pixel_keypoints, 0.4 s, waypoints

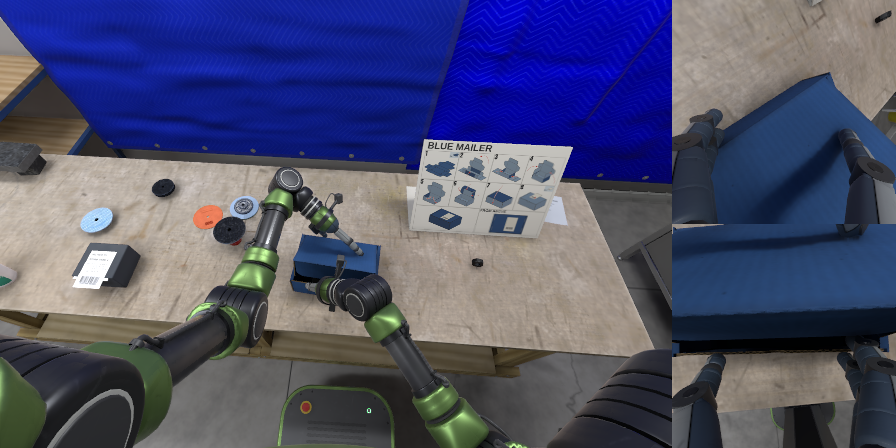R -1 177 842, 3 17 98, 99 11 -4, 126, tips 0 -75 145, 12 74 146, -12 67 148. L 17 49 898, 45 54 71, 64 36 -68, 126, tips 0 71 147, 12 -74 146, -12 -74 147. Base. Head 3 57. Camera 1792, 0 -54 -84

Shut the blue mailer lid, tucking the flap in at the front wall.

R498575520473591506525598504t500501500i500509496m500506499 L486492500520542508490511498t500496502i500500500m500500500 B500500500
